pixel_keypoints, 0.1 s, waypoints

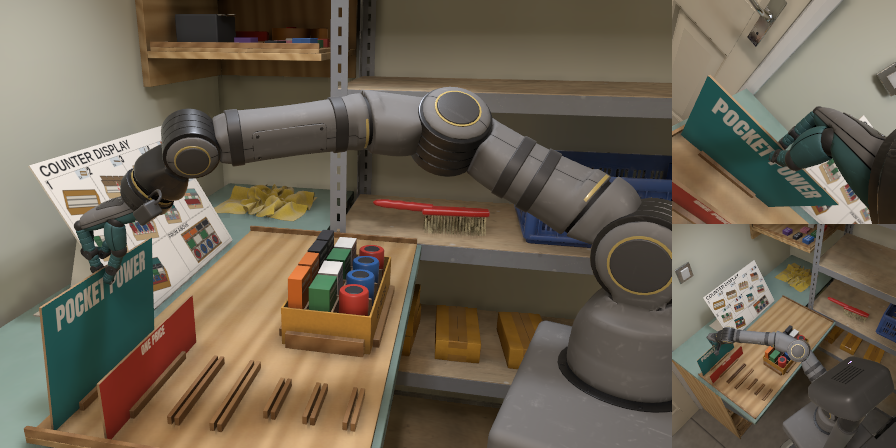R -300 64 726, -14 93 34, -97 -20 15, 0, tips 13 31 105, 14 42 105, 5 37 60. Base. Camera 461, 1 -95 -32

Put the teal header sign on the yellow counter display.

R280334487287476488272471488t500509498i501496498m500500495 B500500500
